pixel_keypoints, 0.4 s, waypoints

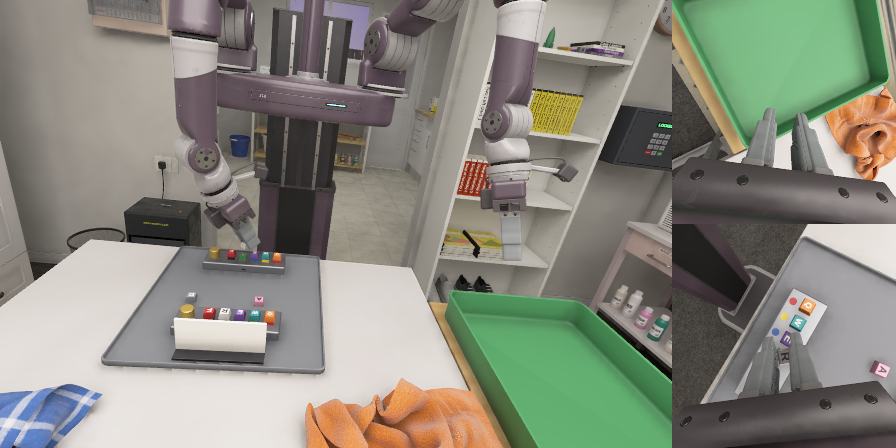R -189 33 773, 24 71 67, 68 37 -64, 17. L 308 49 621, 7 100 4, -45 7 -89, 21. Base. Camera 433, 13 -91 -39

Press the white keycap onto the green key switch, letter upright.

R377456516406519494407524504 L671438500 B500500500
